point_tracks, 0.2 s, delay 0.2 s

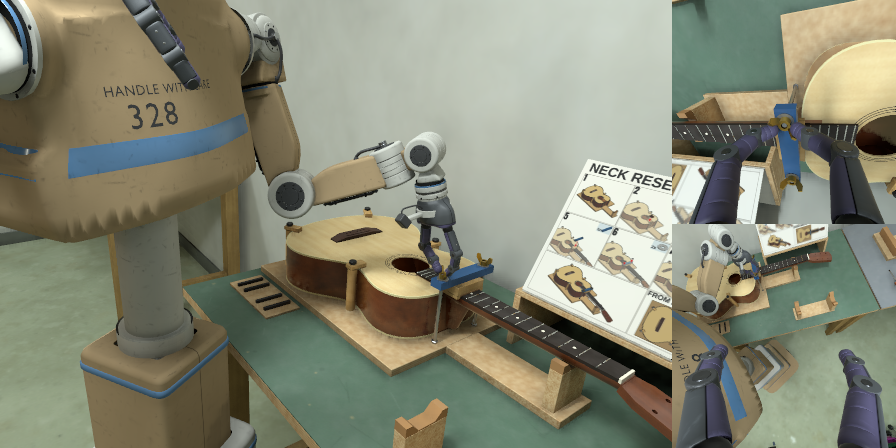R -152 -162 488, 44 69 57, 34 46 -82, 126, tips 0 -74 146, 0 74 147. L 212 88 998, 20 94 28, -52 -14 84, 13, tips 0 15 146, 0 -14 145. Base. Camera 612, 4 -94 -35
0: (88.8, -71.0, 0.419)
1: (172.7, 43.2, 0.548)
2: (185.0, 72.6, 0.428)
3: (0.000, -0.074, 0.146)
4: (0.000, 0.074, 0.147)
10: (433.3, 209.8, 0.964)
11: (436.4, 265.5, 1.012)
12: (448.0, 269.0, 0.984)
13: (0.000, 0.015, 0.146)
14: (0.000, -0.014, 0.145)
base: (0.000, 0.000, 0.000)

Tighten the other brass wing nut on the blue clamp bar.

0: (88.7, -71.0, 0.419)
1: (172.7, 43.1, 0.548)
2: (185.1, 72.6, 0.428)
10: (433.4, 209.5, 0.964)
11: (443.3, 263.5, 1.012)
12: (440.4, 270.4, 0.983)
13: (0.000, 0.016, 0.145)
14: (0.000, -0.014, 0.146)
base: (0.000, 0.000, -0.001)
